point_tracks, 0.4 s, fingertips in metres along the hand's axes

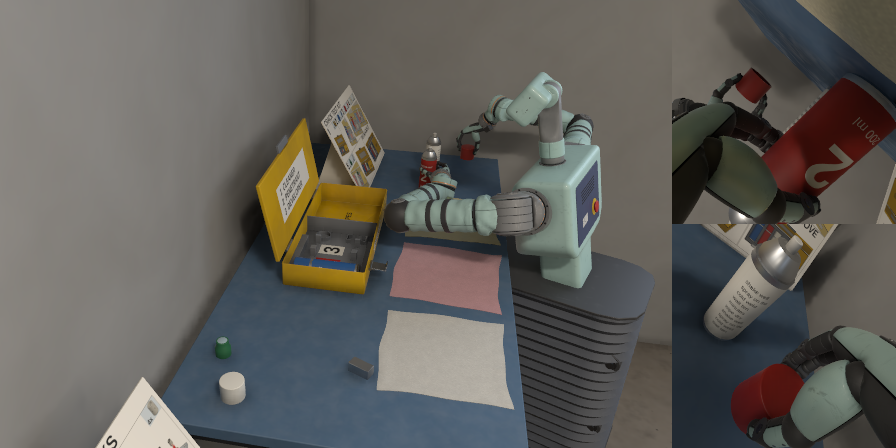R 473 -266 2225, -2 87 49, -77 -33 55, 43, tips 13 12 104, 17 67 105, 3 67 105. L 315 -192 2110, -56 -38 74, -83 25 -50, 45, tips 13 -12 104, 17 -70 108, 4 -70 106. Base. Camera 946, 2 -87 -49
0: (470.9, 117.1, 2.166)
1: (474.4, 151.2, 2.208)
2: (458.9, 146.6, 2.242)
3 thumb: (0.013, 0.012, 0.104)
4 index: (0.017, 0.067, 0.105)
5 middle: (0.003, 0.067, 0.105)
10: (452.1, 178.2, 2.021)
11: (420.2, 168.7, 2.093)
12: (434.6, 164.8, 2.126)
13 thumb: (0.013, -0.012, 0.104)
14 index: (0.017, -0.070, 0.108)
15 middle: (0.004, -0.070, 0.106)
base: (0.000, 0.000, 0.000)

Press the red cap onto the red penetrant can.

0: (467.3, 105.3, 2.108)
1: (469.3, 140.0, 2.155)
2: (456.8, 136.7, 2.179)
3 thumb: (0.014, 0.025, 0.103)
4 index: (0.017, 0.058, 0.104)
5 middle: (0.003, 0.062, 0.104)
10: (452.1, 178.3, 2.021)
11: (421.9, 168.3, 2.097)
12: (433.1, 165.4, 2.122)
13 thumb: (0.015, -0.041, 0.096)
14 index: (0.017, -0.060, 0.107)
15 middle: (0.004, -0.049, 0.100)
